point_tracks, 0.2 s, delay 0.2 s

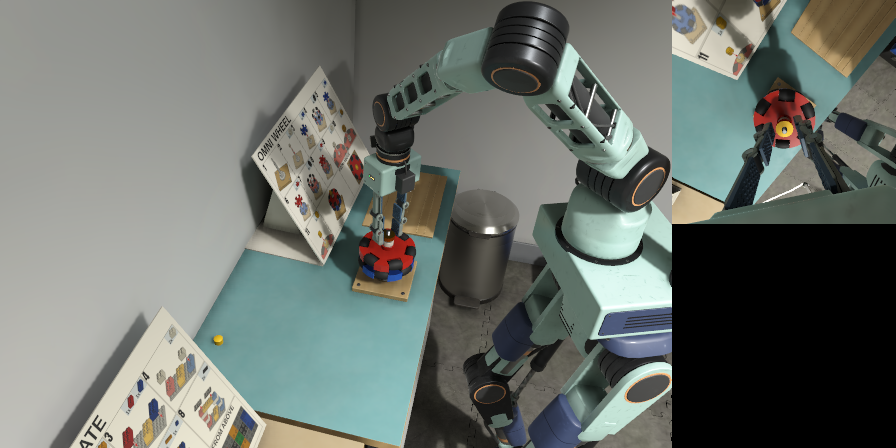R 106 11 1316, 0 76 65, 82 -37 43, 36. Base. Camera 996, 0 -76 -65
0: (390.1, 181.7, 1.238)
1: (375.9, 233.7, 1.304)
2: (397.5, 223.5, 1.328)
base: (0.000, 0.000, 0.000)

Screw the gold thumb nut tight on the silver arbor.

0: (391.0, 181.8, 1.238)
1: (378.0, 234.8, 1.301)
2: (397.1, 222.5, 1.330)
